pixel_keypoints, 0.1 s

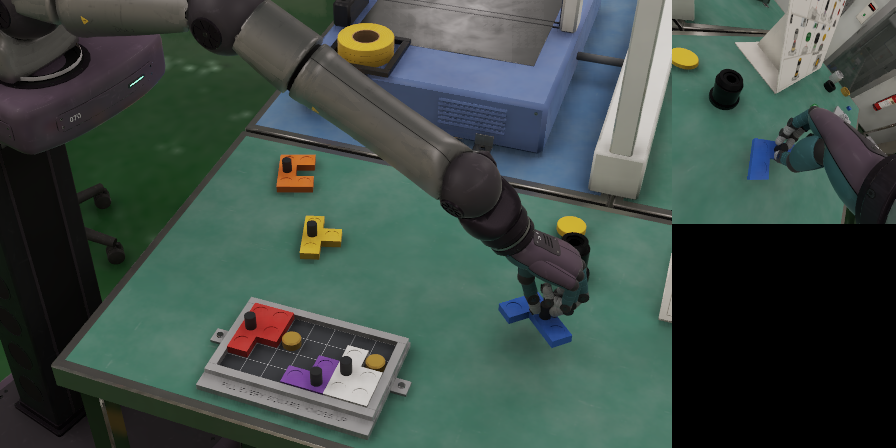R 274 105 1292, 2 78 63, 100 0 -3, 7, tips 14 36 125, 22 57 124, 4 59 122, -10 40 66, -21 39 60. Base. Camera 980, -2 -77 -63

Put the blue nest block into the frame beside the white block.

R684490484667599484681596486t500514495i499494498m500494497r500500500l500500500 B500500500
